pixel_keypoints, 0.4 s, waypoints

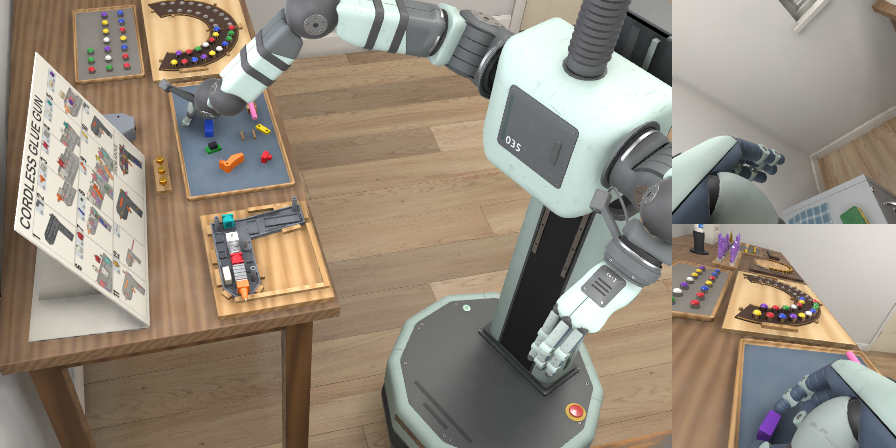R -304 -224 1662, -55 46 69, 30 -66 68, 17, tips 13 18 104, 13 60 105, 5 36 63, -9 34 55. L 279 137 971, -4 68 73, 80 -42 43, 81, tips 13 10 103, 18 -89 104, 3 -89 105, -11 -90 102. Base. Camera 1096, 4 -68 -73

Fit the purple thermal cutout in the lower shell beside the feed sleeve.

R380288500352343504356335497t500506500i500494500m500501500r500500500 L754573500754638500698697500 B500500500
